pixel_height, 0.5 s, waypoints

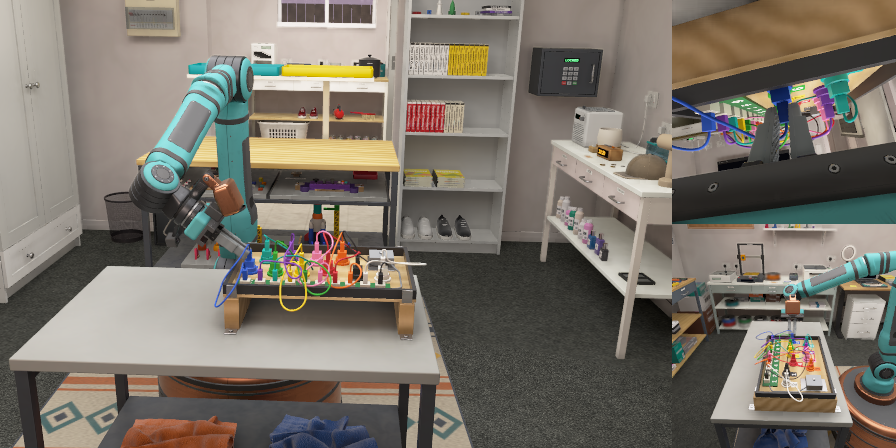R -186 450 1277, 80 60 -3, 3 0 100, 12. Camera 568, 1 29 96, 100 -2 0

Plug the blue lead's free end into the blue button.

R241247124500500500510
